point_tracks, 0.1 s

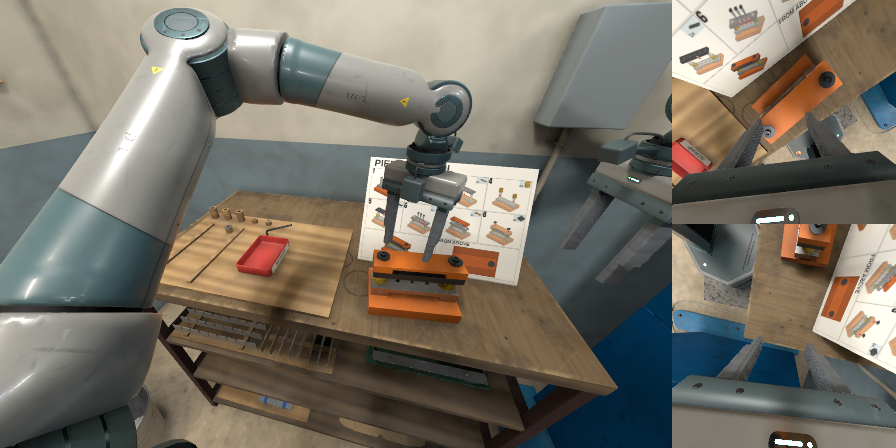R 459 63 408, 0 83 55, 12 -55 83, 78. L 150 45 473, 0 83 55, 75 37 -55, 78. Base. Head 22 33. Camera 462, 0 -83 -55
0: (636.0, 198.7, 0.341)
1: (611.3, 277.7, 0.368)
2: (567.5, 241.0, 0.448)
10: (417.9, 192.7, 0.407)
11: (428.8, 254.6, 0.446)
12: (385.9, 235.2, 0.500)
base: (0.000, 0.000, 0.000)
head: (0.375, 0.583)

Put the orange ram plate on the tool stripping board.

0: (635.8, 198.6, 0.341)
1: (611.2, 277.6, 0.368)
2: (567.3, 240.9, 0.448)
10: (429.3, 193.7, 0.405)
11: (428.1, 261.2, 0.431)
12: (405.4, 232.0, 0.511)
head: (0.373, 0.584)
